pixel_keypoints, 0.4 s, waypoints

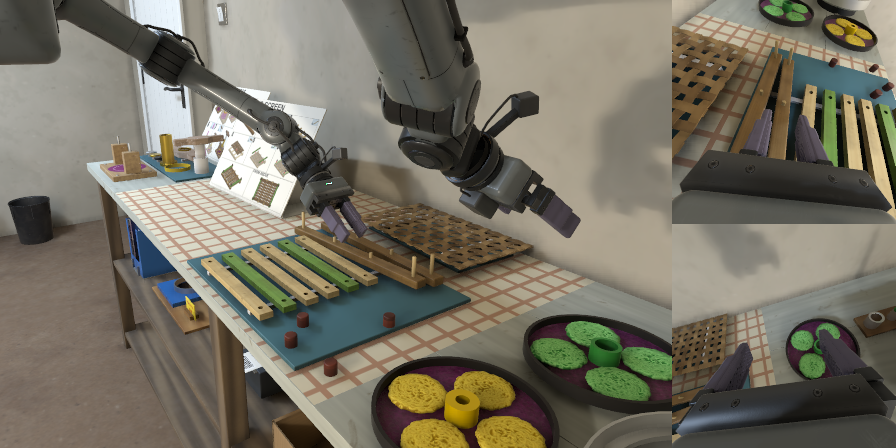R 264 -16 671, 74 42 53, 44 30 -85, 94. L 31 15 1006, 51 76 -40, -77 21 -60, 35. Base. Camera 418, 0 -94 -33

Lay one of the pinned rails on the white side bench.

R644417500 L484468510504538511525528511 B500500500
